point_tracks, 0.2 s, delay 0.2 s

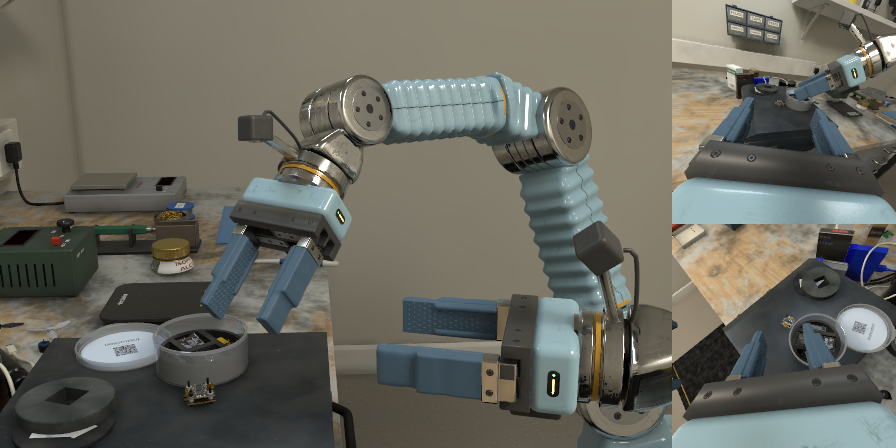R -80 73 673, -40 81 -43, -85 -15 51, 52. L 54 86 580, -96 -5 28, 29 -28 92, 80. Camera 1181, -1 -96 -29
0: (301.2, 197.5, 0.724)
1: (276.2, 315.4, 0.654)
2: (211.8, 298.4, 0.691)
10: (572.5, 353.2, 0.546)
11: (418.4, 312.1, 0.626)
12: (391.6, 367.2, 0.534)

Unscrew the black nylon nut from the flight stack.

0: (293.6, 200.6, 0.716)
1: (266.5, 319.7, 0.645)
2: (202.2, 302.5, 0.683)
10: (557.5, 356.4, 0.548)
11: (404.5, 312.0, 0.626)
12: (377.3, 368.3, 0.534)
